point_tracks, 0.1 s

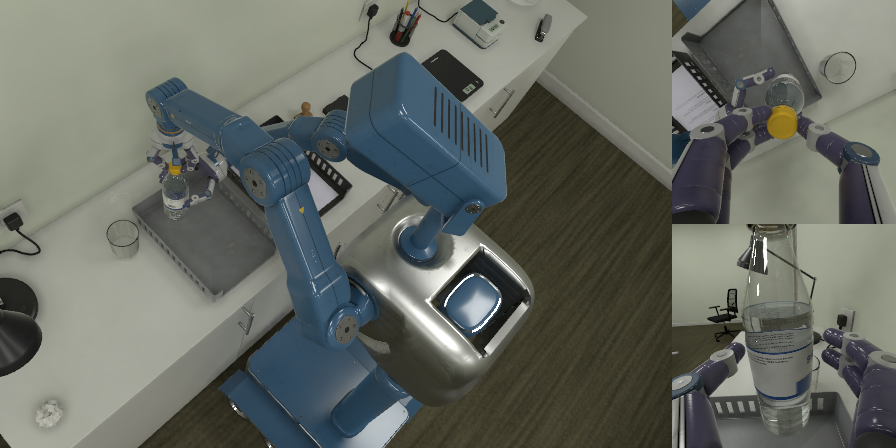R -405 -88 1463, -67 56 -49, -71 -67 20, 79, tips 0 -49 145, 12 47 146, -12 47 146. L -382 -139 1358, -20 48 86, -96 9 -27, 22, tips 0 20 145, 12 -20 146, -12 -18 146. Camera 1501, 23 -48 -85
0: (212.5, 164.3, 1.522)
1: (189.0, 201.2, 1.453)
2: (163.5, 175.7, 1.473)
3: (0.000, -0.049, 0.145)
4: (0.012, 0.047, 0.146)
5: (-0.012, 0.047, 0.146)
10: (171.0, 133.1, 1.255)
11: (164.1, 164.6, 1.352)
12: (182.6, 163.5, 1.364)
13: (0.000, 0.020, 0.145)
14: (0.012, -0.020, 0.146)
15: (-0.012, -0.018, 0.146)

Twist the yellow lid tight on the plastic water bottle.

0: (212.8, 164.6, 1.522)
1: (189.2, 201.4, 1.454)
2: (163.9, 176.1, 1.473)
3: (0.000, -0.048, 0.145)
10: (170.9, 132.6, 1.253)
11: (167.3, 164.0, 1.352)
12: (179.2, 163.3, 1.360)
13: (0.000, 0.004, 0.139)
14: (0.012, -0.004, 0.141)
15: (-0.012, -0.007, 0.142)
